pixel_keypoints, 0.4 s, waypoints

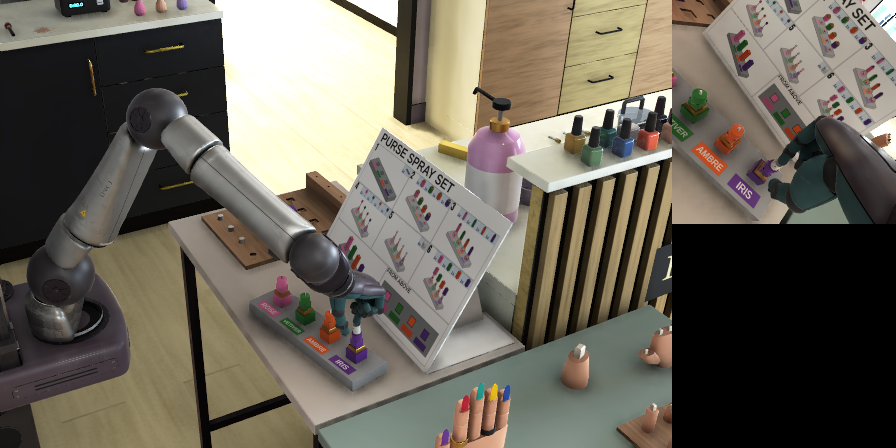R 28 174 1505, 2 85 53, 61 -43 66, 9, tips 15 29 124, 16 62 124, 6 43 74, -10 40 66, -21 39 59. Base. Camera 1033, 1 -86 -51

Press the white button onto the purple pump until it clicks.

R515561501509652498521639501t500500500i499505503m500500500r500501499l500500500 B500500500
